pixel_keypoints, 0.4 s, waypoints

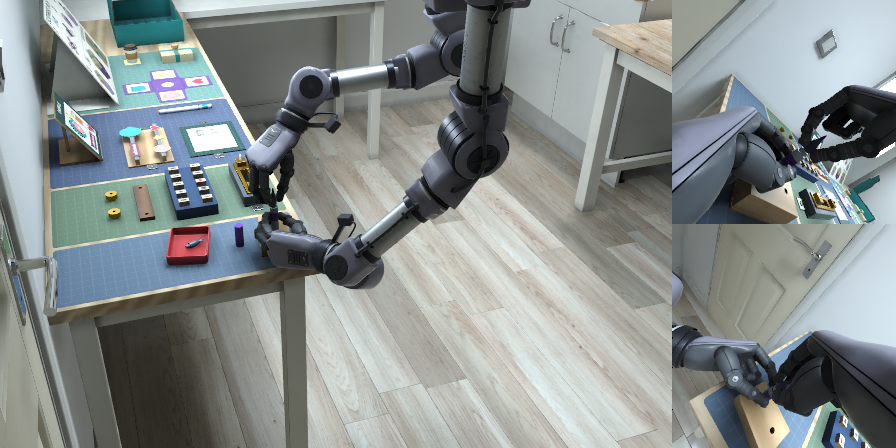R -119 -51 1464, 0 85 53, -75 34 -56, 7, tips 15 36 124, 21 58 125, 5 58 125, -12 42 56, -27 39 52. L -121 -11 1485, -34 -50 79, 94 -17 29, 10, tips 15 -34 124, 21 -59 126, 5 -59 125, -12 -43 55, -28 -40 51. Base. Camera 854, 1 -85 -53

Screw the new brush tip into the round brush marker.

R435376501440453505435466497t500497500i500503500m500503500r500500500l500500500 L456540500443489499434492501t502474490i499515494m500513494r500500500l500500500
